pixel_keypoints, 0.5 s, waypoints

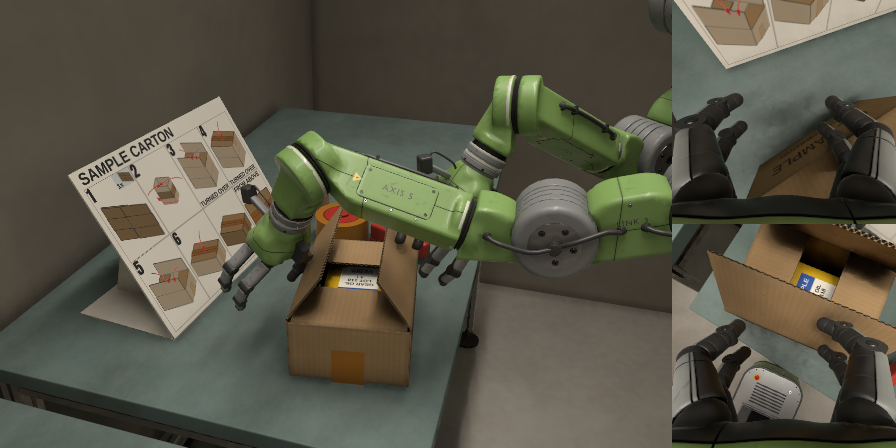R 128 45 957, -48 83 29, -27 -46 85, 79, tips 18 -50 146, 18 44 146, -18 50 147, -18 -50 147. L -115 86 1004, -33 62 71, 69 -35 63, 91, tips 18 53 146, 18 -53 146, -18 -54 147, -18 50 147. Base. Camera 651, -1 -88 -47

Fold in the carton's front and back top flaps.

R580475512557607512534551519t500500500i500508500m500500500r500500500 L446513501453562502396607499t500501500i500500500m500500500r500506499 B500500500
